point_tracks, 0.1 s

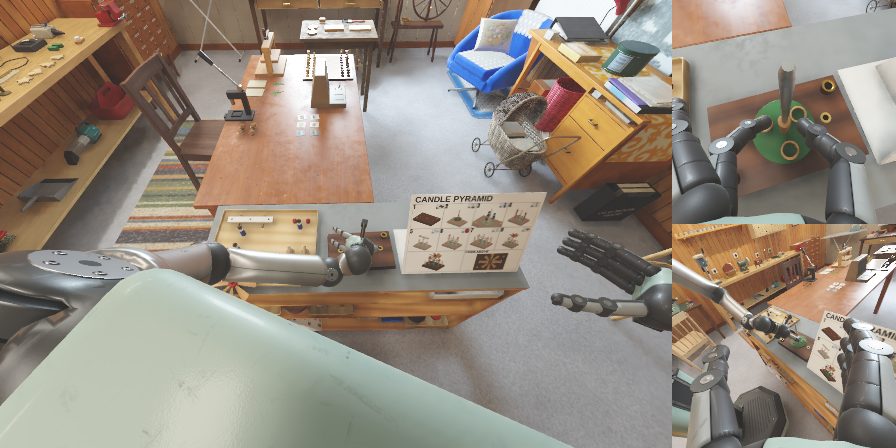R 401 78 417, -77 -33 55, 63 -55 55, 126, tips 0 -75 145, 23 74 147, 0 74 147, -23 74 147. L 91 64 862, 16 -13 98, 96 25 -12, 28, tips 0 24 145, 23 -102 130, 0 -22 147, -23 -101 130. Base. Head 22 56. Camera 835, 0 -56 -83
0: (676.3, 304.4, 0.351)
1: (563.7, 299.4, 0.377)
2: (572.7, 243.0, 0.457)
3: (0.000, -0.075, 0.145)
4: (0.023, 0.074, 0.147)
5: (0.000, 0.074, 0.147)
6: (-0.023, 0.074, 0.147)
10: (358.6, 249.0, 0.744)
11: (367.3, 242.7, 0.859)
12: (354.1, 239.2, 0.865)
13: (0.000, 0.024, 0.145)
14: (0.023, -0.102, 0.130)
15: (0.000, -0.022, 0.147)
16: (-0.023, -0.101, 0.130)
base: (0.000, 0.000, 0.000)
head: (0.384, 0.975)

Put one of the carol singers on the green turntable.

0: (676.4, 304.4, 0.351)
1: (563.8, 299.5, 0.377)
2: (572.8, 243.0, 0.457)
10: (358.3, 248.9, 0.743)
11: (367.0, 242.6, 0.858)
12: (353.9, 239.1, 0.863)
14: (0.023, -0.102, 0.129)
16: (-0.023, -0.102, 0.129)
head: (0.383, 0.972)
